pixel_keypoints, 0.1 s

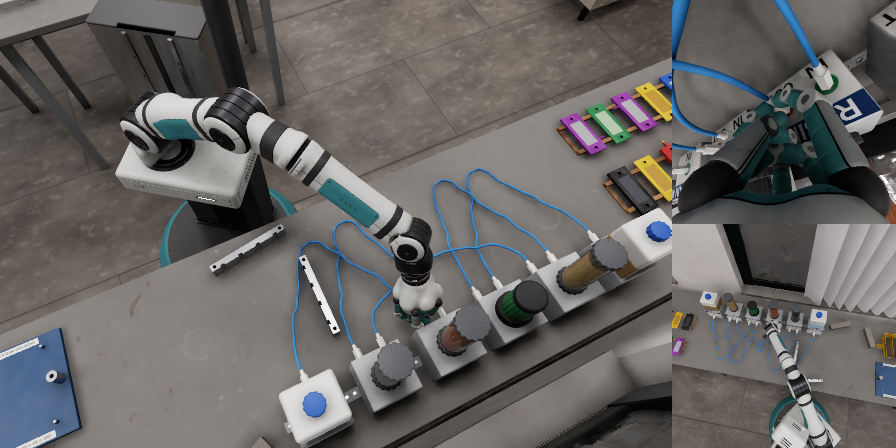R 195 226 1040, 19 78 60, 35 52 -78, 26, tips 0 26 104, 8 -20 144, -16 -19 77, 3 -12 121, -10 -20 144. Base. Camera 1097, 0 -43 -90

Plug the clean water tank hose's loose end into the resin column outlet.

R581599497581642498592666492t500502495i488518492m503502516r509494484l514518491 B500500500
